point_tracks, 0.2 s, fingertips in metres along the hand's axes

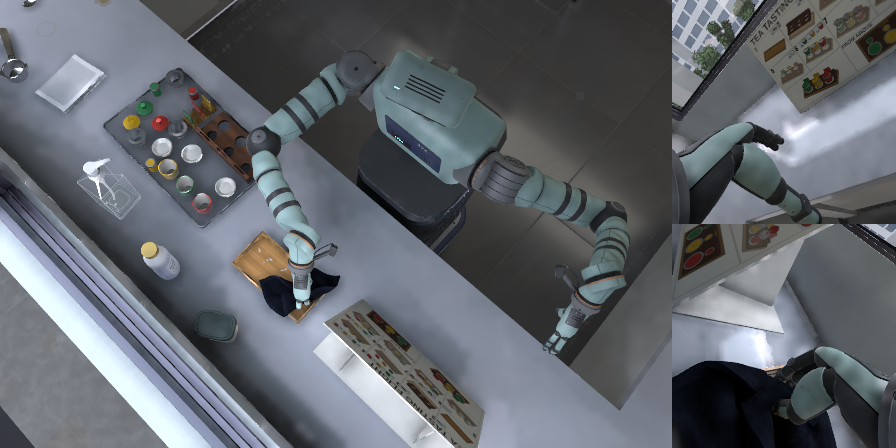R -83 191 1474, -2 34 94, -11 93 -34, 11, tips 6 27 104, 21 48 105, 4 53 105. L 525 254 1337, -2 33 94, 40 -86 32, 81, tips 13 10 103, 18 -89 104, 3 -89 105. Base. Camera 1479, 2 -34 -94
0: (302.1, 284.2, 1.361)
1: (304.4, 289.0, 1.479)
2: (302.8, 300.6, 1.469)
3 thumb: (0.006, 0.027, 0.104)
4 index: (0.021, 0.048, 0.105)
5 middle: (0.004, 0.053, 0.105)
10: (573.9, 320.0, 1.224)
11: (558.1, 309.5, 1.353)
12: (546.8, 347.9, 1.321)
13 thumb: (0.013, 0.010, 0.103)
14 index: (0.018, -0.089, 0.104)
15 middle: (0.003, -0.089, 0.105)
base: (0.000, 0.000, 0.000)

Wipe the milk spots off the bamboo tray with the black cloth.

0: (302.5, 274.6, 1.372)
1: (304.6, 282.0, 1.488)
2: (303.6, 289.3, 1.482)
3 thumb: (0.016, 0.056, 0.091)
4 index: (0.017, 0.032, 0.097)
5 middle: (0.004, 0.042, 0.101)
10: (573.9, 319.9, 1.224)
11: (558.1, 309.3, 1.353)
12: (546.8, 347.8, 1.321)
